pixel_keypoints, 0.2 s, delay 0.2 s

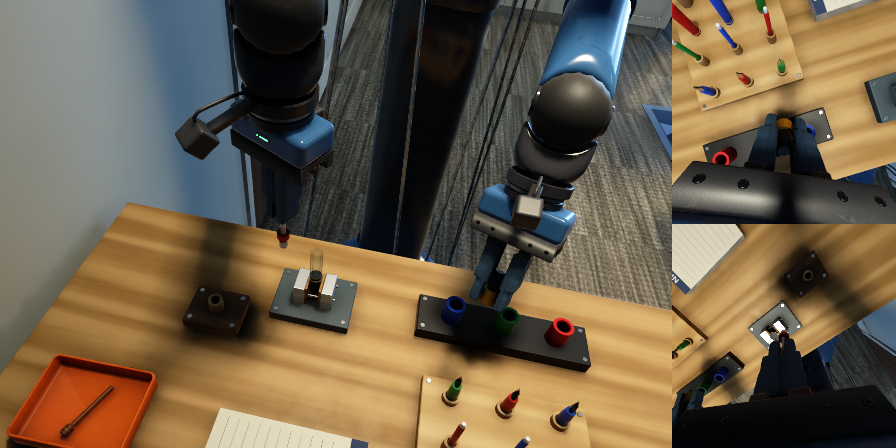R -60 -20 540, -7 69 72, -78 -49 39, 4. L 187 83 580, -23 89 39, -78 -41 48, 20. Base. Camera 580, 6 -69 -73

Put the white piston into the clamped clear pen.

R487348530489484527476472524 L692466500646596491661608508 B500500500
